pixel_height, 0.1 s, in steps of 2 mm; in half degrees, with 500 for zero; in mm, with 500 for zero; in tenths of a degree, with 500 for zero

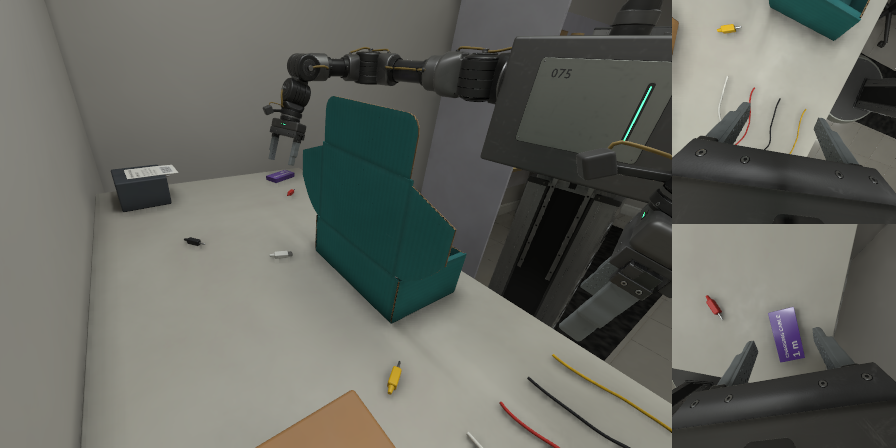R -159 292 982, -19 94 -27, -81 0 58, 78. L 290 216 254, -17 97 18, 73 0 69, 90. Base. Camera 1159, 3 47 88, 100 -6 0

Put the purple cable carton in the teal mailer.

R278168417500498500497 L586303471 B500500500
